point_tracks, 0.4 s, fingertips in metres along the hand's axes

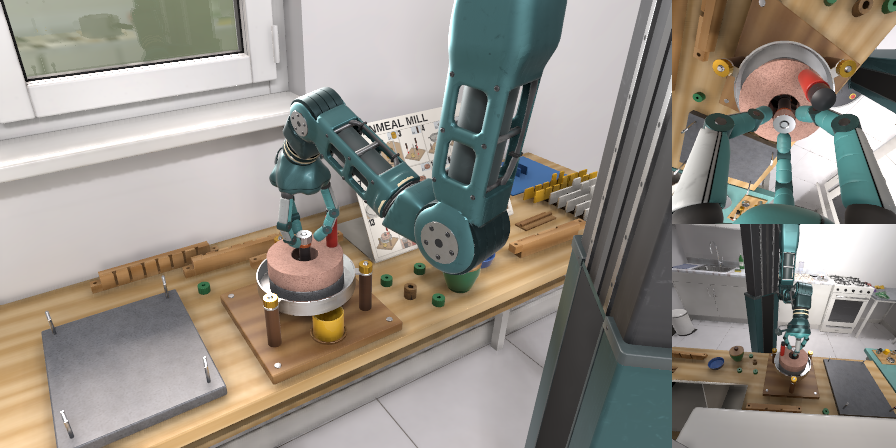R -56 15 916, 2 87 50, 51 42 -75, 33, tips 0 -25 153, 22 12 153, -21 12 152. Base. Camera 633, -2 -87 -50
0: (298.9, 168.6, 0.855)
1: (295.8, 225.4, 0.935)
2: (309.7, 238.7, 0.896)
3 thumb: (0.000, -0.025, 0.153)
4 index: (0.022, 0.012, 0.153)
5 middle: (-0.021, 0.012, 0.152)
base: (0.000, 0.000, 0.000)

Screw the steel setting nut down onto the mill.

0: (299.6, 168.9, 0.856)
1: (297.3, 227.2, 0.932)
2: (308.9, 237.9, 0.899)
3 thumb: (0.000, -0.019, 0.152)
4 index: (0.017, 0.009, 0.152)
5 middle: (-0.017, 0.010, 0.152)
